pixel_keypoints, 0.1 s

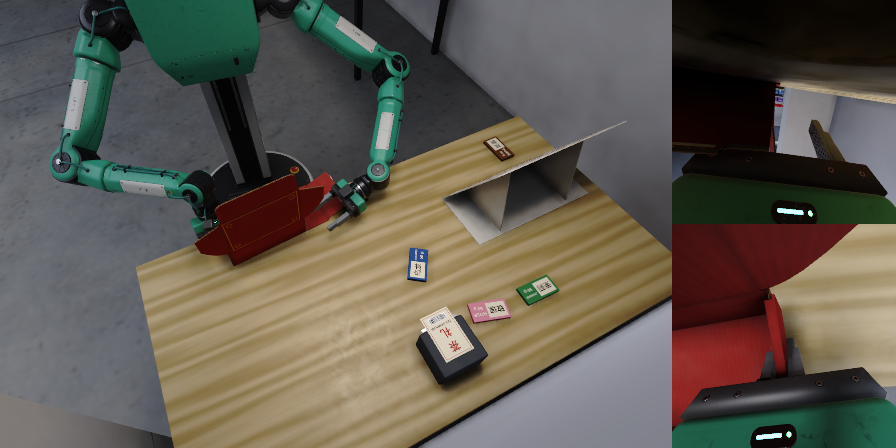R -320 70 1134, 19 79 58, -86 42 -28, 9. L -37 -20 1150, -79 60 -10, 57 66 -49, 75. Base. Camera 1777, -3 -55 -83

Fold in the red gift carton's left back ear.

R376486502393533501386537502 L518455502495507501478475499 B500500500
